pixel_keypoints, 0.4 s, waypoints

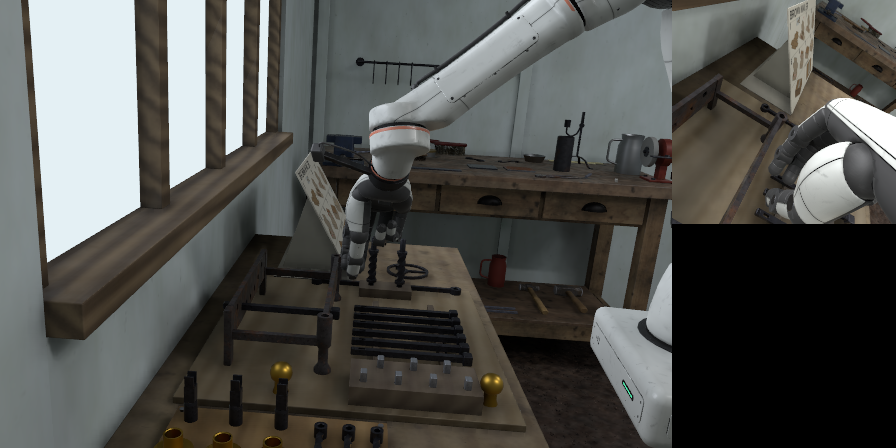R 31 71 1074, -18 95 26, 4 -25 97, 15, tips 21 48 177, 33 84 178, 9 84 178, -14 58 93, -31 57 83. Base. Camera 481, 5 -97 -26

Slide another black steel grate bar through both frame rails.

R599513570584607567583596570t500501500i500500500m500500500r500499501l501499501 B500500500
